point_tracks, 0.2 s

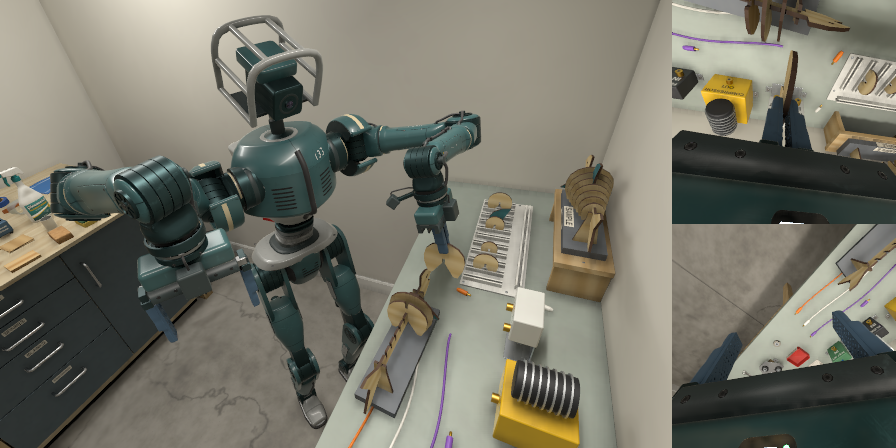R -178 130 508, 12 81 58, 89 -35 31, 110. L 243 50 786, 34 83 44, 50 -55 66, 5. Base. Camera 811, -12 -81 -58
0: (182.2, 249.5, 0.439)
1: (166.5, 332.3, 0.488)
2: (255.3, 294.2, 0.528)
10: (431.5, 199.4, 0.733)
11: (444.7, 242.1, 0.794)
12: (441.3, 248.8, 0.777)
base: (0.000, 0.000, 0.000)

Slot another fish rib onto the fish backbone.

0: (182.1, 249.8, 0.439)
1: (166.5, 332.5, 0.489)
2: (255.2, 294.4, 0.528)
10: (408.4, 214.9, 0.719)
11: (423.2, 258.0, 0.777)
12: (420.1, 263.7, 0.764)
